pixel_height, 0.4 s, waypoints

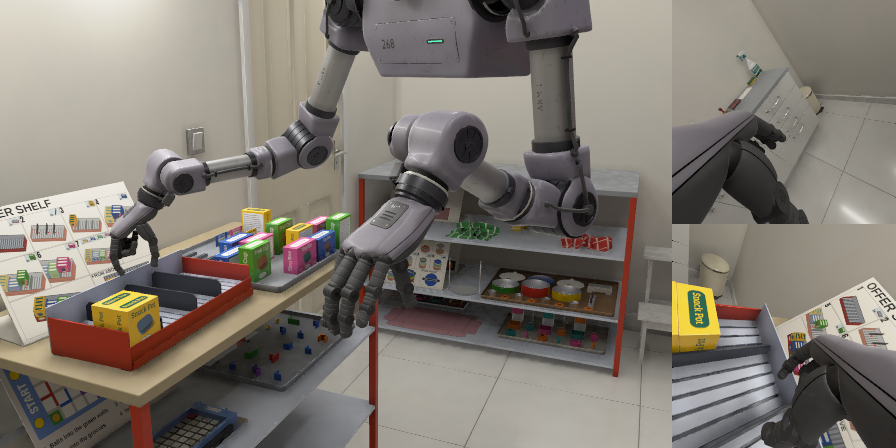R -441 421 1323, 10 99 7, -95 12 -29, 36, tips 15 12 124, 24 81 126, 5 44 74, -11 41 66, -27 38 59. L 40 289 718, 0 100 0, 83 0 56, 96, tips 15 12 123, 26 -105 124, 5 -106 125, -16 -106 122, -40 -102 103. Base. Camera 558, 0 25 97, 100 1 0

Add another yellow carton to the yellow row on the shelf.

R150252134493439505501t500500500i500500500m500500500r500500500l500500500 L371308268500500500500 B500500500
